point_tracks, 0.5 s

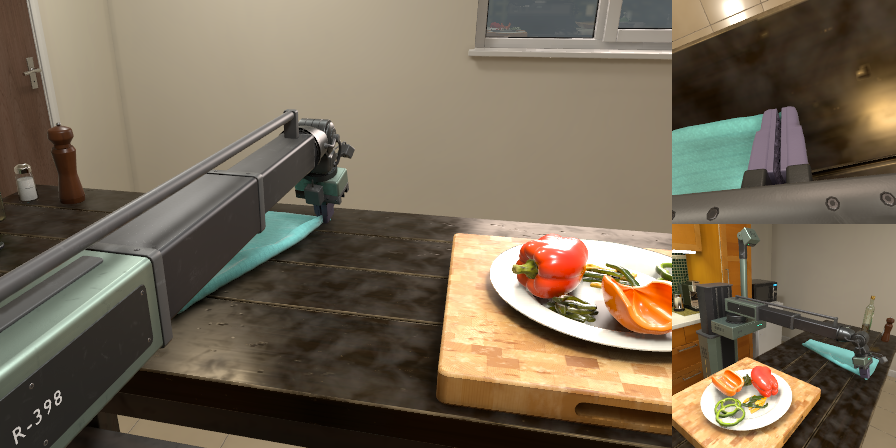R -22 -23 1208, 9 76 64, 93 17 -33, 2. Base. Camera 453, -1 -93 -38
0: (317.9, 164.0, 1.131)
1: (319.4, 211.2, 1.211)
2: (329.2, 212.9, 1.204)
base: (0.000, 0.000, 0.000)

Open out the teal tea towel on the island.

0: (317.9, 159.0, 1.129)
1: (319.1, 206.6, 1.209)
2: (329.6, 208.4, 1.201)
